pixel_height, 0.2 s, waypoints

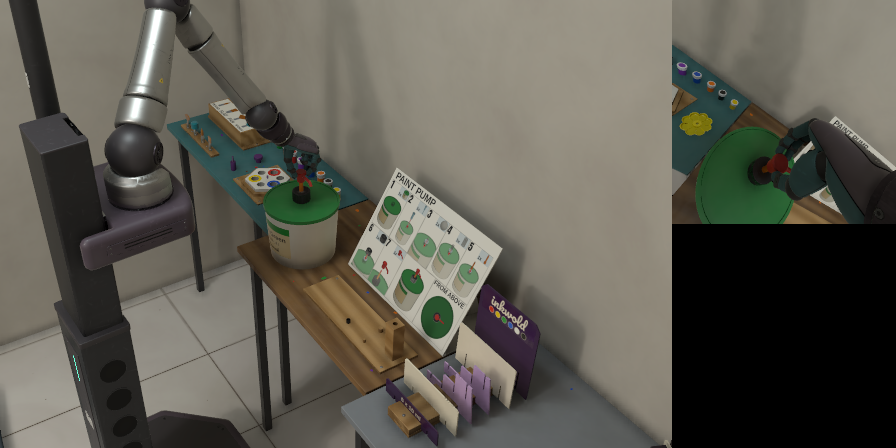R -95 1181 1910, 0 100 0, 86 0 51, 21, tips 14 26 124, 24 63 125, 6 62 124, -10 43 56, -22 42 51. Base. Camera 1439, 0 58 82, 100 0 0

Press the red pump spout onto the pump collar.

R300174249499500501485t503527491i498487495m499489496r500500500l500500500 B500500500
